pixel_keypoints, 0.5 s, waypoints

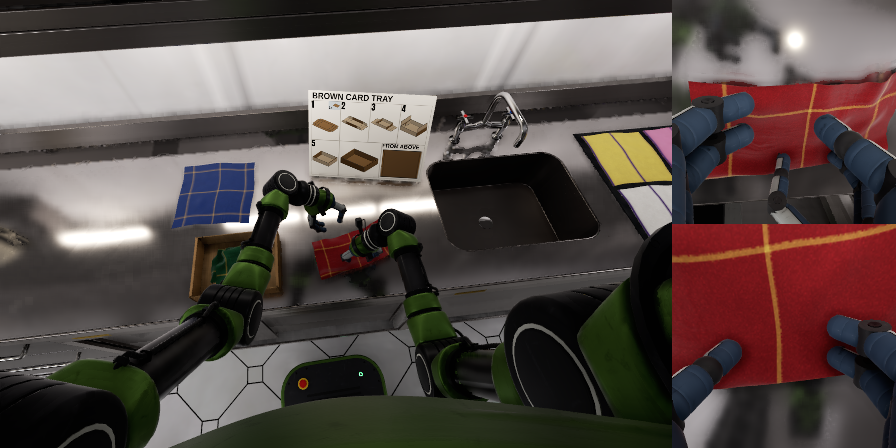R 77 102 973, -5 36 93, 95 -26 15, 57, tips 0 -38 145, 12 36 146, -12 37 147. L -17 -4 962, 27 51 82, 93 -37 -8, 40, tips 0 29 145, 12 -28 146, -12 -28 146. Base. Camera 928, 0 -48 -88

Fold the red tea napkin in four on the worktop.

R528531505511552504535541505t500500500i500500500m500500500 L483463501501491501487500500t500500500i500500500m500500500 B500500500
